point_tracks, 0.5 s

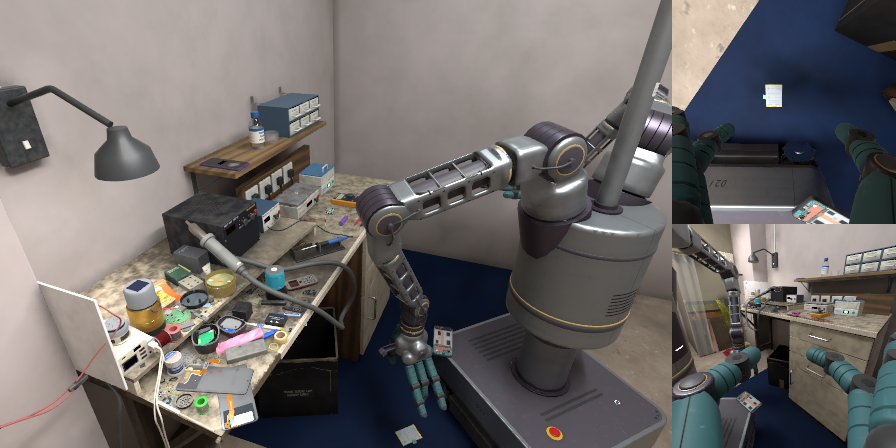R 699 -146 1732, -92 18 -34, -39 -43 81, 74, tips 0 -53 232, 37 161 210, 0 50 235, -37 164 207. L 261 565 1500, 1 88 48, -40 -43 81, 168, tips 0 101 232, 37 -157 213, 0 -95 235, -37 -164 207. Camera 1503, -1 -88 -47
0: (520.2, 184.7, 1.773)
1: (506.8, 192.9, 1.694)
2: (491.0, 184.9, 1.770)
3: (0.000, -0.053, 0.232)
4: (0.037, 0.161, 0.210)
5: (0.000, 0.050, 0.235)
6: (-0.037, 0.164, 0.207)
10: (408.1, 352.1, 1.443)
11: (392.5, 358.0, 1.576)
12: (420.3, 395.5, 1.424)
13: (0.000, 0.101, 0.232)
14: (0.037, -0.157, 0.213)
15: (0.000, -0.095, 0.235)
16: (-0.037, -0.164, 0.207)

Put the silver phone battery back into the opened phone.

0: (520.2, 184.7, 1.774)
1: (506.8, 192.8, 1.694)
2: (491.0, 184.9, 1.770)
4: (0.037, 0.165, 0.206)
6: (-0.037, 0.164, 0.206)
10: (408.6, 364.4, 1.451)
11: (395.2, 372.3, 1.570)
12: (417.8, 403.9, 1.446)
13: (0.000, 0.087, 0.232)
14: (0.037, -0.164, 0.206)
15: (0.000, -0.072, 0.235)
